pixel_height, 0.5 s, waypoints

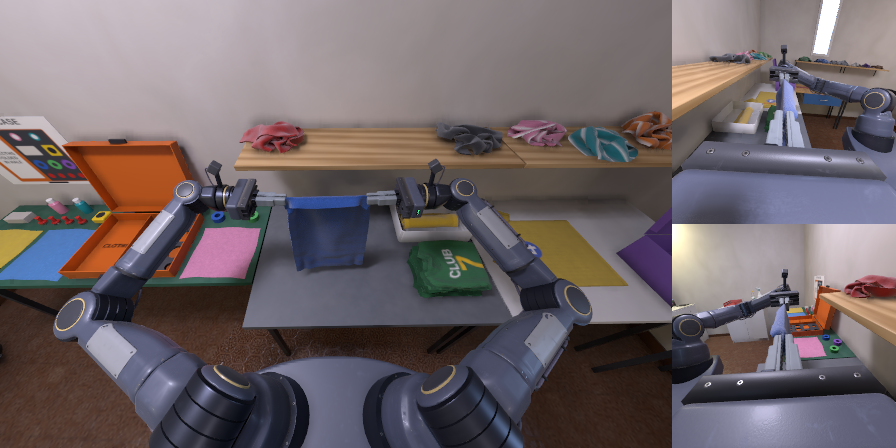R 92 390 438, -100 4 -2, -2 0 100, 4. L -141 390 436, 100 4 1, 1 -1 -100, 4. Base. Head 0 48. Camera 771, 0 74 67, 100 0 0

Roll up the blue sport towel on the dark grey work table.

R371198381500500500496 L280199381500500500496 B500500500 E501500
